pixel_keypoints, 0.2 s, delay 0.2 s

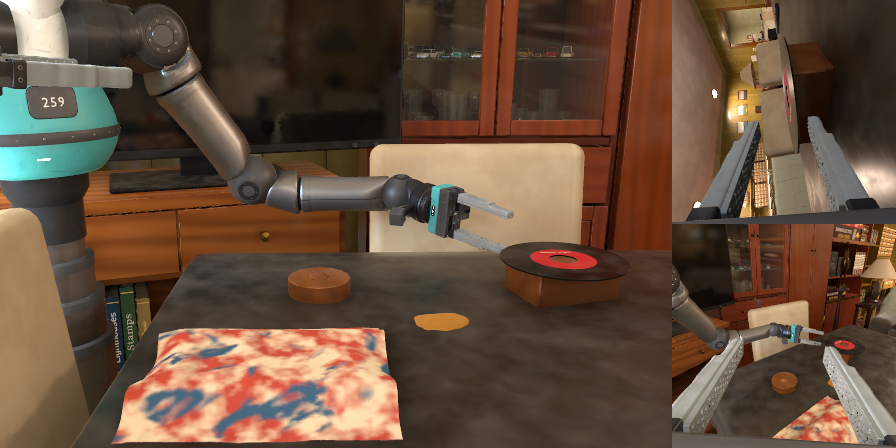R -230 -142 597, 62 -13 77, 78 24 -58, 80. L 257 11 990, 61 29 -74, -5 94 33, 47. Camera 334, 0 -97 -26

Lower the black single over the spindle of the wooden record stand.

R128262500 L620491480677552476682495478
